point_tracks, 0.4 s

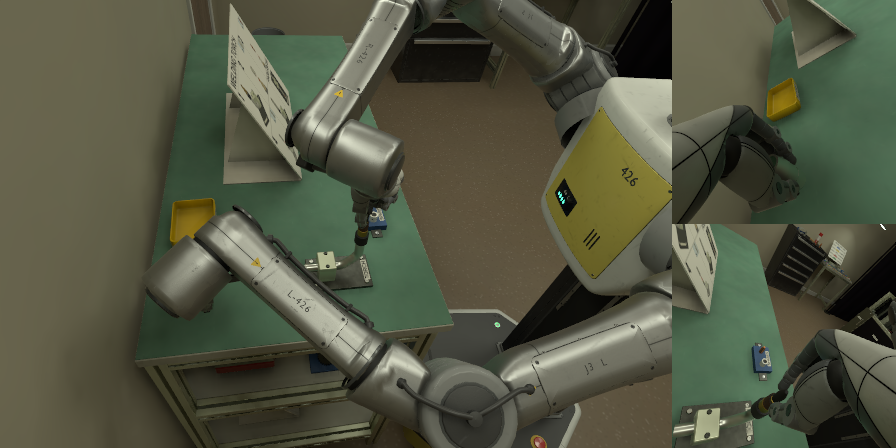R 52 -17 713, -8 67 74, 42 -65 63, 7, tips 16 34 134, 17 68 135, 7 47 80, -11 44 71. L -227 124 693, -8 67 74, 46 68 -57, 17, tips 15 -32 134, 26 -65 135, 8 -66 135, -11 -47 60. Base. Camera 688, 8 -67 -74
0: (375.6, 160.0, 0.624)
1: (361.9, 218.4, 0.705)
2: (367.7, 208.6, 0.722)
3: (0.016, 0.034, 0.134)
4: (0.017, 0.068, 0.135)
5: (0.007, 0.047, 0.080)
6: (-0.011, 0.044, 0.071)
10: (188.9, 252.0, 0.605)
11: (205.2, 304.0, 0.683)
12: (199.2, 287.1, 0.704)
13: (0.015, -0.032, 0.134)
14: (0.026, -0.065, 0.135)
15: (0.008, -0.066, 0.135)
16: (-0.011, -0.047, 0.060)
base: (0.000, 0.000, 0.000)

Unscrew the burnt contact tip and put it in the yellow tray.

0: (375.4, 159.5, 0.625)
1: (359.3, 214.1, 0.711)
2: (370.8, 212.4, 0.716)
3: (0.017, 0.038, 0.134)
4: (0.018, 0.063, 0.135)
6: (-0.011, 0.043, 0.071)
10: (188.7, 251.8, 0.605)
11: (203.8, 300.2, 0.687)
12: (200.3, 290.3, 0.699)
13: (0.013, -0.049, 0.129)
14: (0.024, -0.056, 0.132)
15: (0.007, -0.060, 0.133)
16: (-0.011, -0.046, 0.060)
